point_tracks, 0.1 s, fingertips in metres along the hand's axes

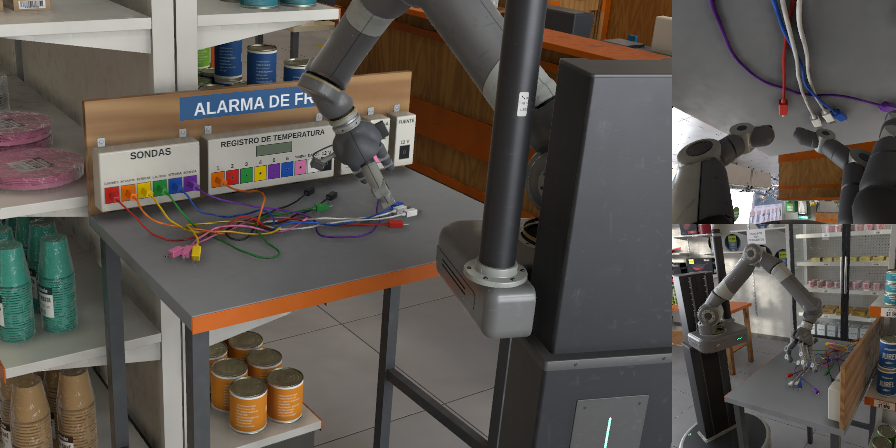R 104 -53 1868, 46 80 39, -9 -40 91, 22, tips 0 -24 158, 30 125 157, 0 22 160, -30 125 157. Camera 687, 4 -93 -36
0: (359.7, 148.2, 1.821)
1: (387.5, 200.8, 1.849)
2: (384.7, 193.1, 1.887)
3 thumb: (0.000, -0.024, 0.158)
4 index: (0.030, 0.125, 0.157)
5 middle: (0.000, 0.022, 0.160)
6 ring: (-0.030, 0.125, 0.157)

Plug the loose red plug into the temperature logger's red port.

0: (363.2, 161.2, 1.832)
1: (390.7, 213.3, 1.860)
2: (387.8, 205.4, 1.898)
4 index: (0.030, 0.125, 0.156)
